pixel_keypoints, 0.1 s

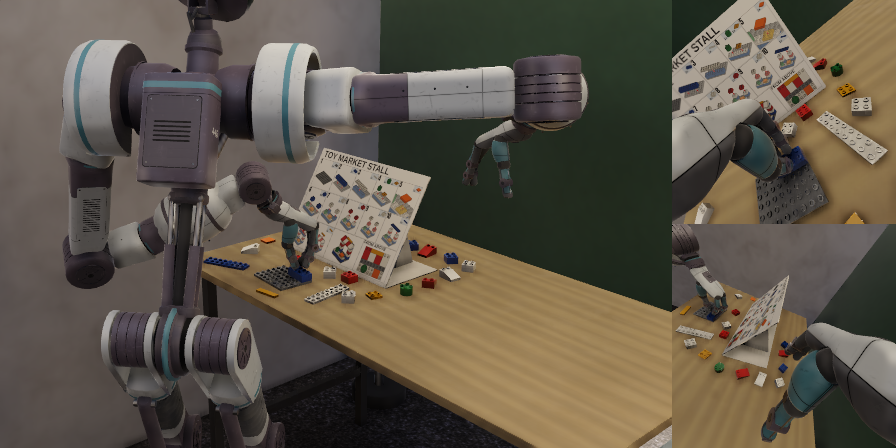R 366 -95 2018, -10 97 24, -50 -25 83, 119, tips 21 -14 152, 30 130 154, 6 130 155. L -92 95 2138, -1 95 33, -83 18 -53, 6, tips 21 -44 153, 29 -71 155, 5 -71 154. Base. Camera 826, 0 -95 -32

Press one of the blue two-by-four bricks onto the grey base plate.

R657367500669449500632431500t500500500i500500500 L463490501460556501467554499t500495500i500505500m500505500 B500500500
